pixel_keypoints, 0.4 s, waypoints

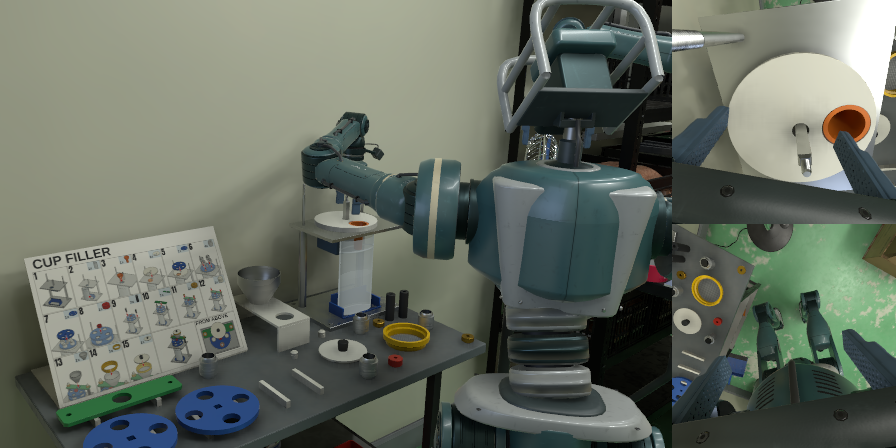R 449 -171 1347, -3 96 27, 98 8 -17, 110. L 31 -51 1729, -8 96 26, 35 27 -90, 104. Base. Camera 705, 3 -96 -27

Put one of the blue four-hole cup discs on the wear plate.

R725284500 L498399448505478452487463446 B500500500
